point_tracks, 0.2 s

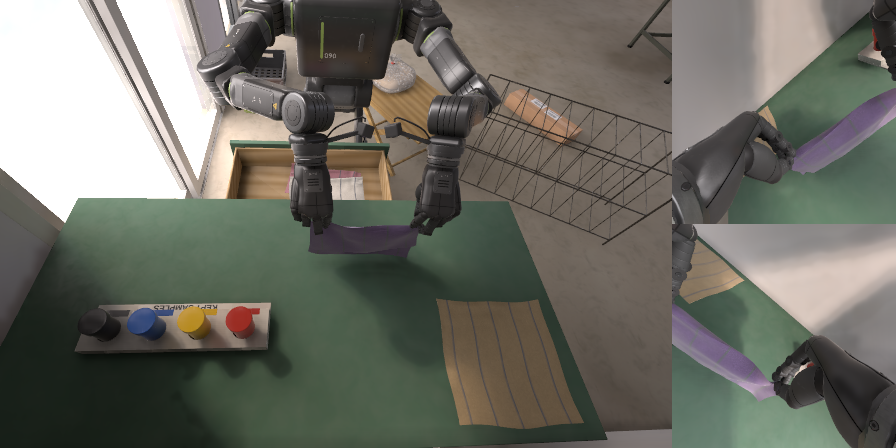R -31 1 656, -4 56 83, 10 83 -55, 0, tips 14 35 123, 24 45 124, 6 48 124, -10 43 55, -22 42 51. L 172 2 668, -8 56 83, 4 -83 56, 0, tips 15 -38 123, 24 -45 124, 6 -48 123, -10 -43 56, -22 -42 50. Base. Camera 1529, 6 -55 -83
0: (320.1, 185.5, 0.557)
1: (319.6, 219.6, 0.662)
2: (320.3, 227.7, 0.651)
3: (0.014, 0.035, 0.123)
4: (0.024, 0.045, 0.124)
5: (0.006, 0.048, 0.124)
6: (-0.010, 0.043, 0.055)
7: (-0.022, 0.042, 0.051)
10: (436.0, 186.7, 0.569)
11: (416.2, 220.1, 0.674)
12: (417.2, 228.0, 0.662)
13: (0.015, -0.038, 0.123)
14: (0.024, -0.045, 0.124)
15: (0.006, -0.048, 0.123)
16: (-0.010, -0.043, 0.056)
17: (-0.022, -0.042, 0.050)
base: (0.000, 0.000, 0.000)

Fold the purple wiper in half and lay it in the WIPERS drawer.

0: (319.4, 183.2, 0.559)
1: (319.1, 217.5, 0.664)
2: (319.7, 225.5, 0.653)
3: (0.016, 0.046, 0.120)
4: (0.022, 0.040, 0.122)
5: (0.005, 0.045, 0.122)
6: (-0.010, 0.044, 0.055)
10: (434.2, 184.5, 0.571)
11: (414.7, 218.1, 0.676)
12: (415.7, 226.0, 0.664)
13: (0.017, -0.045, 0.120)
14: (0.021, -0.040, 0.121)
15: (0.006, -0.046, 0.122)
16: (-0.011, -0.044, 0.055)
